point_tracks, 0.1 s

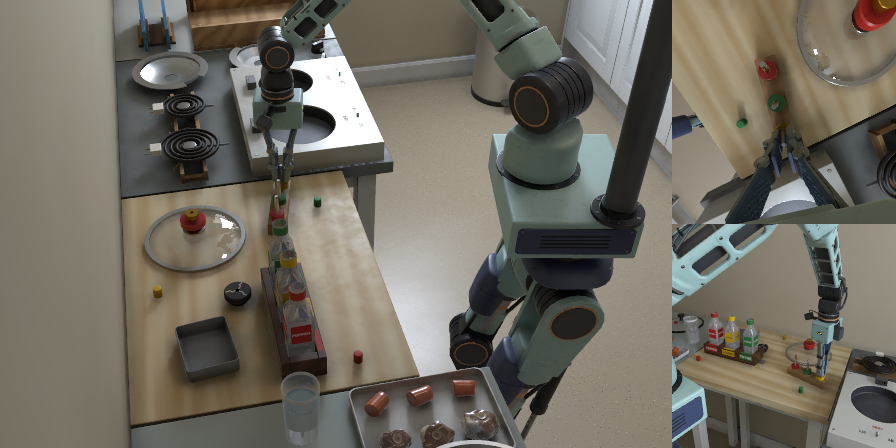R -114 -109 1774, 0 78 63, -100 -1 1, 8. Base. Camera 1972, 0 -77 -64
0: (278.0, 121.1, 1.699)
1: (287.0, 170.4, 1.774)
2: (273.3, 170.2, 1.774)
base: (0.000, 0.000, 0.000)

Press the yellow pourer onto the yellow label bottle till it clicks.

0: (278.0, 121.0, 1.699)
1: (285.0, 170.3, 1.774)
2: (275.4, 170.2, 1.775)
